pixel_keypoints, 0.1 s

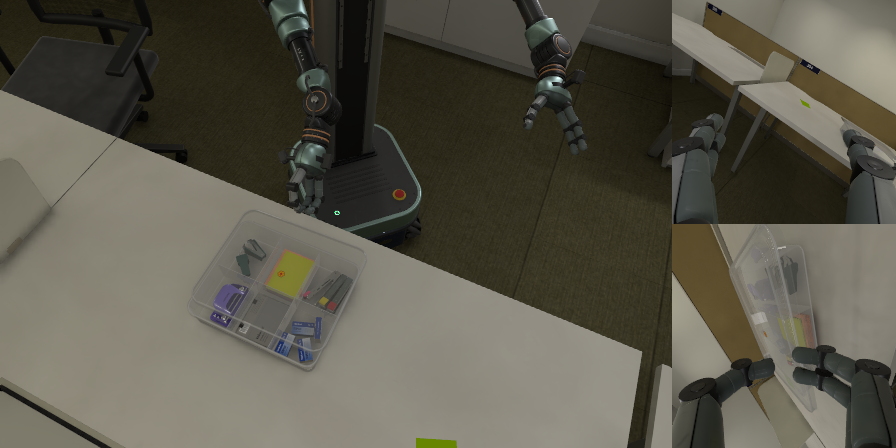R -76 -23 1093, -20 98 -8, 38 16 91, 16, tips 0 -17 129, 12 16 131, -12 16 131. L 483 -196 1145, -14 90 -40, -90 -29 -33, 126, tips 0 75 145, 12 -74 147, -12 -74 147. Camera 1756, 1 -53 -85

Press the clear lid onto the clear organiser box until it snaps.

R474402463457486485468487475t500502500i500495500m500495500 L714302500
